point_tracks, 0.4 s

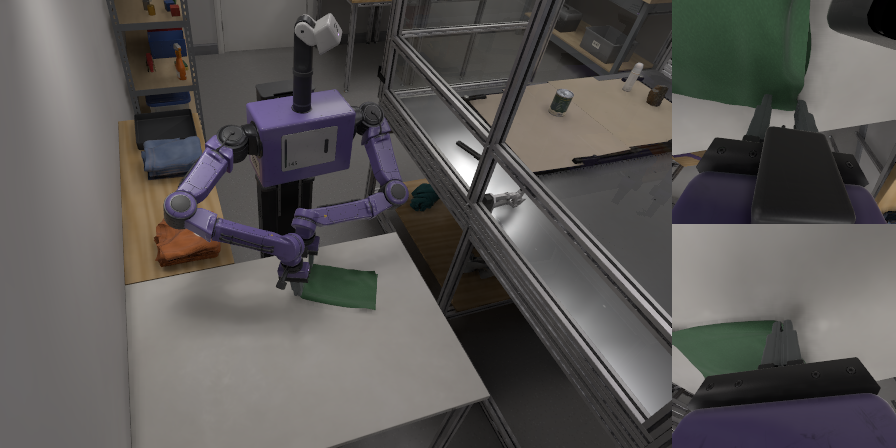R -126 222 1603, 8 73 68, -98 -5 17, 2. L -111 137 1705, -6 71 70, -99 -13 5, 35. Base. Camera 1329, 7 -71 -70
0: (292.1, 265.7, 1.521)
1: (300.5, 290.0, 1.601)
2: (293.9, 289.5, 1.605)
10: (304.0, 238.5, 1.621)
11: (296.0, 260.8, 1.706)
12: (311.2, 262.8, 1.704)
base: (0.000, 0.000, 0.000)

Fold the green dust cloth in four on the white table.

0: (292.2, 265.6, 1.522)
1: (300.9, 289.9, 1.602)
2: (293.6, 289.4, 1.606)
10: (307.0, 241.1, 1.628)
11: (298.4, 263.0, 1.713)
12: (313.5, 265.1, 1.712)
